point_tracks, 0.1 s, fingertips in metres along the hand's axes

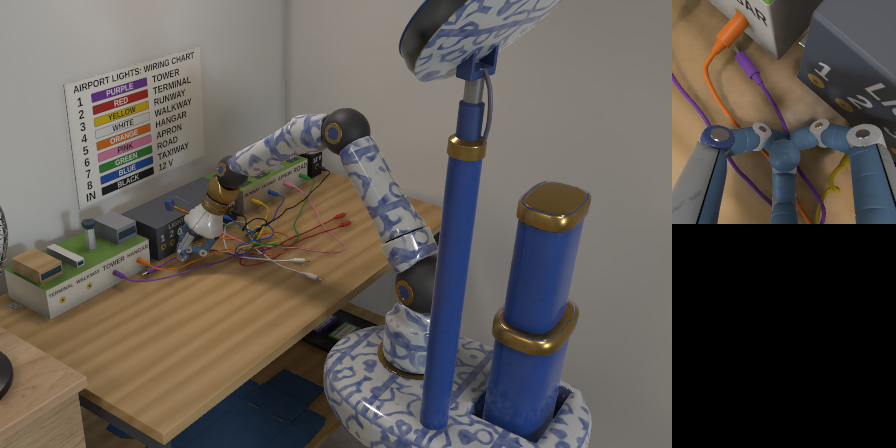R -356 84 1860, -50 80 33, 33 -18 93, 8, tips 0 -2 130, 10 9 131, 18 -10 95. Base. Camera 960, 4 -89 -46
0: (205.7, 217.7, 1.821)
1: (179.9, 260.2, 1.847)
2: (186.0, 257.5, 1.873)
3 thumb: (0.000, -0.002, 0.130)
4 index: (0.010, 0.009, 0.131)
5 middle: (0.018, -0.010, 0.095)
base: (0.000, 0.000, 0.000)

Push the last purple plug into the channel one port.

0: (206.0, 210.0, 1.809)
1: (183.4, 255.5, 1.832)
2: (187.4, 252.4, 1.857)
3 thumb: (0.000, 0.003, 0.127)
4 index: (0.008, 0.006, 0.130)
